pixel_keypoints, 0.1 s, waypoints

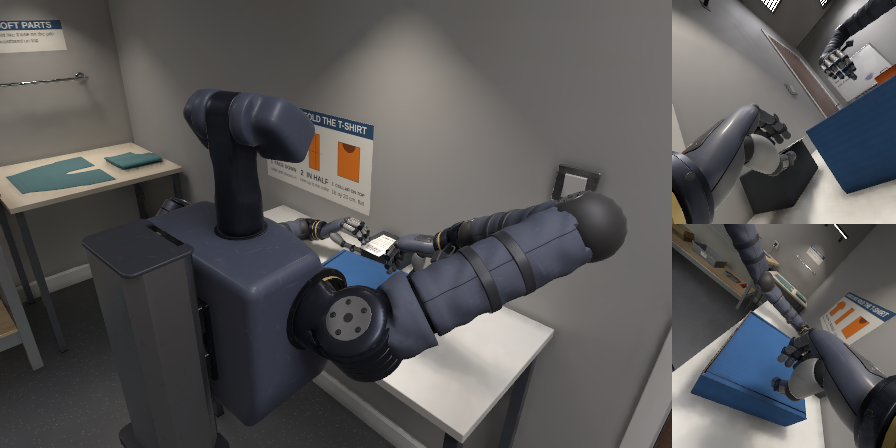R 146 117 1052, -26 76 60, -72 -57 40, 25, tips 15 27 124, 21 67 125, 4 66 125, -13 68 122, -27 69 109. L 73 63 1344, 78 59 -21, -38 71 59, 20, tips 15 -30 124, 21 -65 125, 4 -65 125, -12 -66 122, -27 -68 109. Base. Camera 1549, 1 -90 -44

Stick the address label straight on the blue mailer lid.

R580516500567581502555565499t500500500i500499501m500501499r500500500l500500500 L495496498523540500529522496t500501500i500500500m500500500r500501500l500501500 B501500500
